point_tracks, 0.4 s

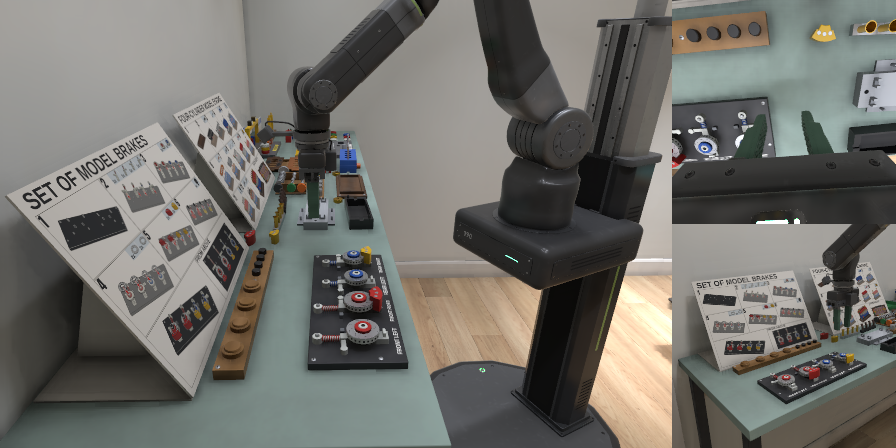R -43 -33 870, 1 93 38, -2 -38 93, 41. Base. Camera 405, 0 -92 -38
0: (311.2, 145.9, 0.825)
1: (312.7, 211.8, 0.842)
2: (313.4, 201.3, 0.898)
base: (0.000, 0.000, 0.000)

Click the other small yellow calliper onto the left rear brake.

0: (273.6, 140.5, 0.873)
1: (275.4, 203.0, 0.890)
2: (278.3, 193.3, 0.946)
